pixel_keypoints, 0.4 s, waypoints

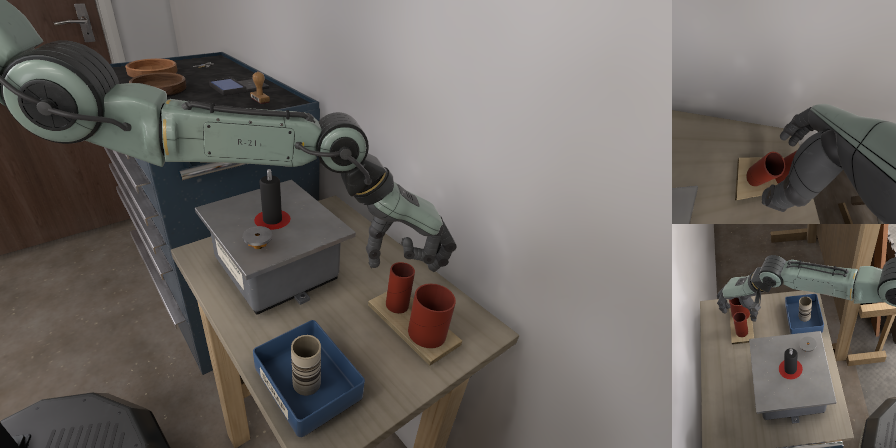R 121 62 733, -3 82 57, 100 0 5, 84, tips 19 4 149, 31 107 150, 8 108 150, -13 48 79. Camera 593, 3 -82 -57

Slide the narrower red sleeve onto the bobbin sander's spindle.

R573483521543565520587564519t500512500i500488500m500488500r500500500
